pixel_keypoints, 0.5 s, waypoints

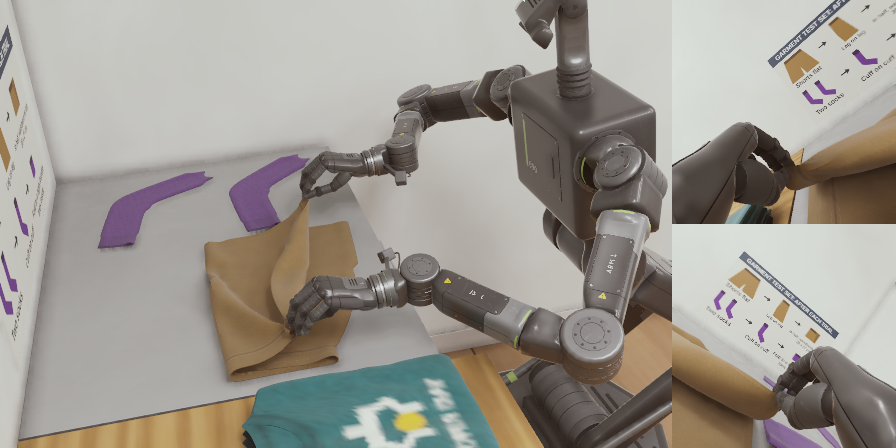R -56 -63 1812, -68 70 22, -70 -53 -48, 0, tips 16 50 120, 23 58 126, 4 54 124, -13 51 122, -28 53 109. L -63 172 1437, -67 70 22, 70 53 48, 0, tips 14 -51 120, 22 -59 126, 5 -58 125, -12 -52 122, -27 -54 109. Base. Camera 1746, -5 -86 -50

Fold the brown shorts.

R519402505484463504477456504t506531479i496474487m501490495r500500500l500500500 L515580503470653502462645502t507471480i497526488m500513494r500500500
